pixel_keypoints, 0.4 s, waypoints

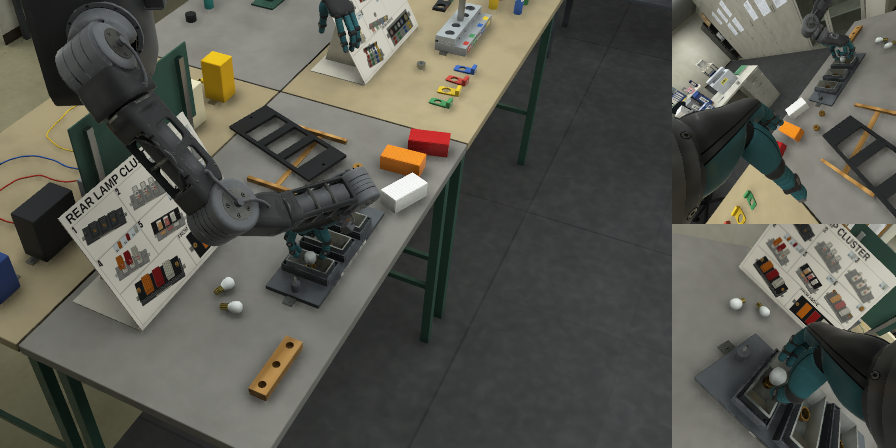R -59 64 1743, 0 74 68, -97 -16 18, 42, tips 15 18 124, 23 76 125, 6 75 125, -10 40 66. L -4 -478 1998, 0 74 67, -57 -55 61, 96, tips 15 12 123, 21 -106 124, 4 -106 125, -13 -107 122. Base. Camera 1280, 0 -74 -67

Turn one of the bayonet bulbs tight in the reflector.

R472485503483548503463541502t500506500i500492500m500492500r500500500 L497157500 B500500500
